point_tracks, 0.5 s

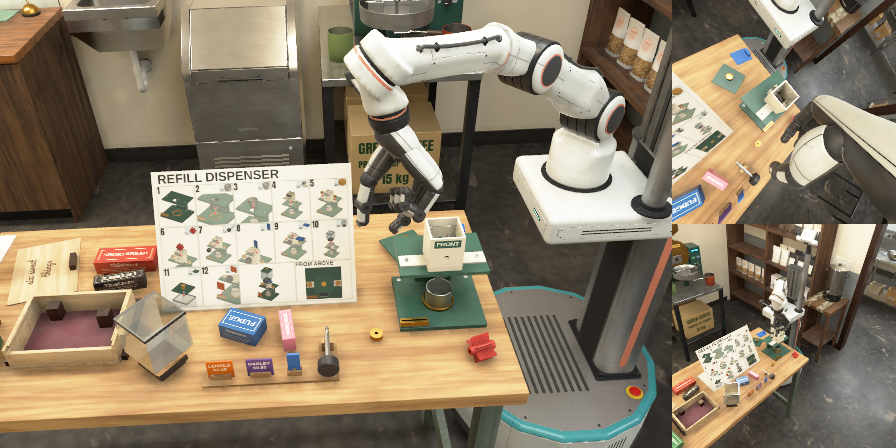R 80 -7 1079, -37 83 41, 89 19 41, 25, tips 21 34 176, 22 98 178, 9 62 106, -14 57 94, -30 56 84. Base. Camera 940, -3 -80 -61
0: (408.6, 160.0, 1.029)
1: (369.2, 216.6, 1.070)
2: (390.9, 221.6, 1.088)
3: (0.021, 0.034, 0.176)
4: (0.022, 0.098, 0.178)
5: (0.009, 0.062, 0.106)
6: (-0.014, 0.057, 0.094)
7: (-0.030, 0.056, 0.084)
base: (0.000, 0.000, 0.000)

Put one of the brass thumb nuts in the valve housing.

0: (398.7, 192.0, 1.045)
1: (366.8, 242.7, 1.111)
2: (389.9, 251.5, 1.107)
3: (0.021, 0.034, 0.177)
4: (0.021, 0.099, 0.178)
5: (0.008, 0.062, 0.106)
6: (-0.014, 0.057, 0.093)
